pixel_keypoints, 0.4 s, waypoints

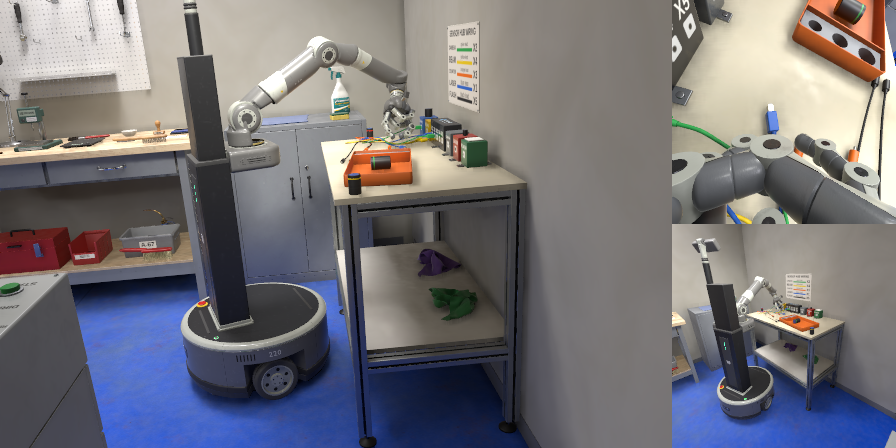R 251 -360 2285, -3 91 -41, -96 -14 -23, 16, tips 0 -17 167, 30 -53 61, 0 22 178, -30 -54 60. Base. Camera 1274, -8 -95 -30

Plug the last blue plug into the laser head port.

R560333498565370499555367497t500500500i500501500m500500500r500501499 B500500500
